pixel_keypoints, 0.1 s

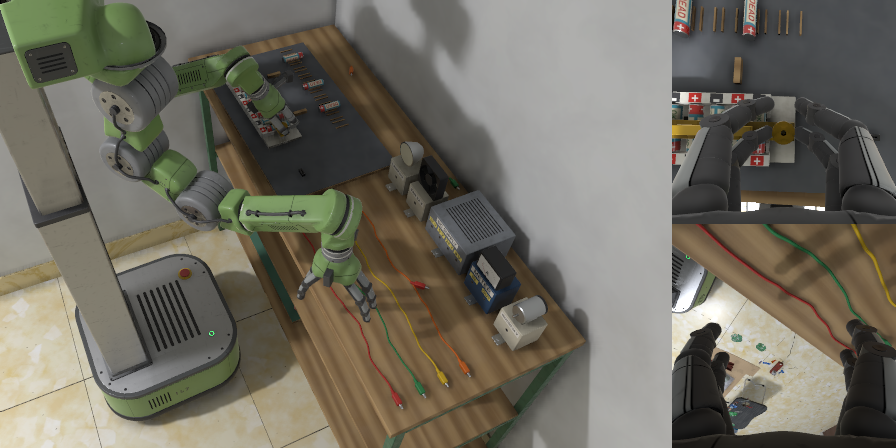R 2 157 1298, 0 69 72, 92 28 -26, 126, tips 18 -74 147, 18 74 147, -18 74 147, -18 -74 147. L -130 -273 1649, 38 36 85, 48 71 -52, 20, tips 18 18 147, 18 -18 146, -18 -19 147, -18 19 147. Base. Camera 1206, 6 -62 -78

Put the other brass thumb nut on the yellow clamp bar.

R500555500 L429311501455356500446339502t500500500i500500501m500510497r500491497 B500500500
